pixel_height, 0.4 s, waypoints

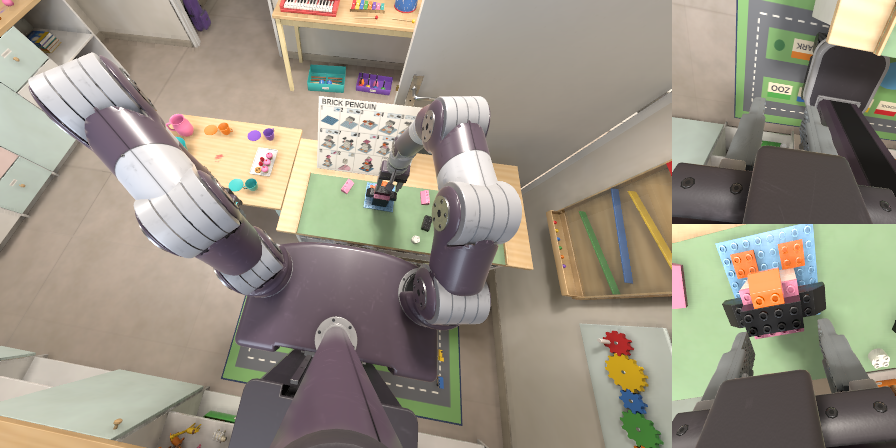R 202 754 448, 0 100 0, 98 0 -18, 63. L -335 690 293, 0 100 -1, 99 0 -17, 36. Base. Camera 898, 0 93 36, 100 0 0

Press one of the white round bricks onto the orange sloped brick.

R419210122500504500471 L235216209500500500500 B500500500
